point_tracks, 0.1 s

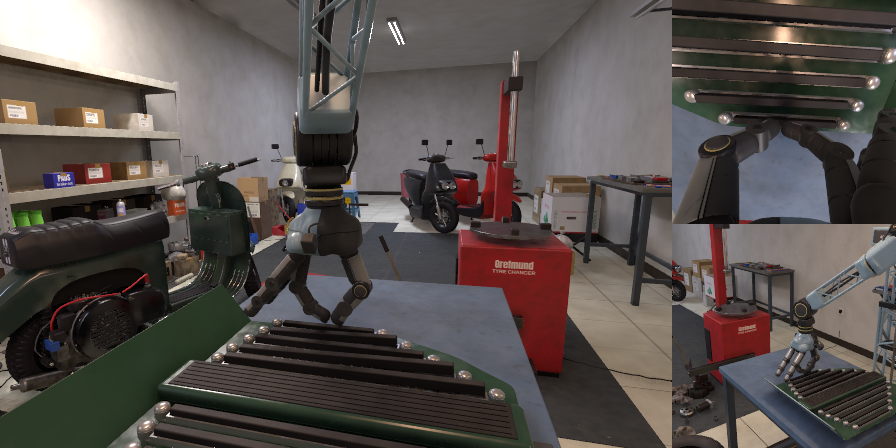R -13 145 653, 3 98 18, -96 -2 27, 1, tips 0 -18 172, 30 121 160, 0 6 171, -30 120 161. Camera 1142, -2 -98 -18
0: (324.6, 239.9, 0.631)
1: (333.2, 312.6, 0.650)
2: (320.9, 311.6, 0.655)
3: (0.000, -0.018, 0.172)
4: (0.030, 0.121, 0.160)
5: (0.000, 0.006, 0.171)
6: (-0.030, 0.120, 0.161)

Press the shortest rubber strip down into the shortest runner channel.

0: (325.9, 233.5, 0.622)
1: (343.1, 308.3, 0.637)
2: (312.2, 305.5, 0.650)
3: (0.000, -0.029, 0.176)
4: (0.030, 0.124, 0.157)
5: (0.000, 0.026, 0.178)
6: (-0.030, 0.125, 0.157)
